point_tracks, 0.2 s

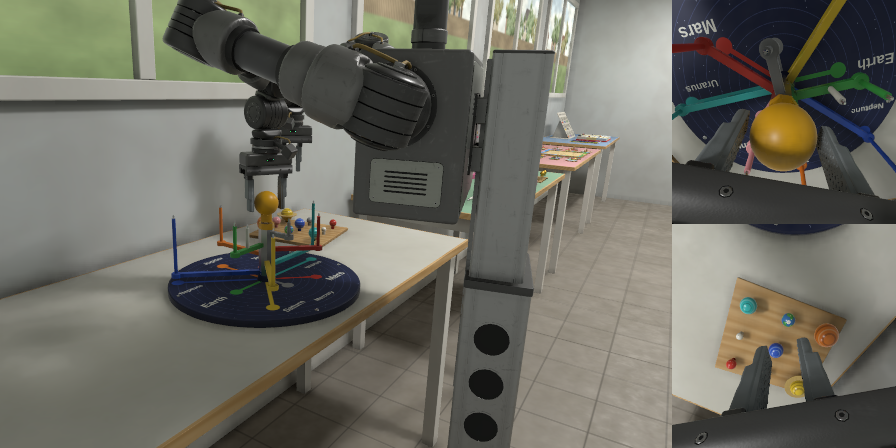R -130 -167 1513, -3 97 26, -98 2 -21, 26. L -161 -44 1187, -4 96 26, -86 10 -50, 65. Base. Camera 469, 3 -96 -26
0: (291.1, 124.6, 1.482)
1: (298.4, 166.2, 1.518)
2: (282.8, 166.2, 1.509)
10: (265.1, 151.5, 1.155)
11: (247.5, 205.4, 1.165)
12: (281.8, 202.2, 1.208)
base: (0.000, 0.000, 0.000)

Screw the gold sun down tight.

0: (291.1, 124.5, 1.482)
1: (298.4, 166.1, 1.518)
2: (282.7, 166.1, 1.509)
10: (265.3, 151.6, 1.155)
11: (252.7, 205.0, 1.171)
12: (277.4, 202.8, 1.202)
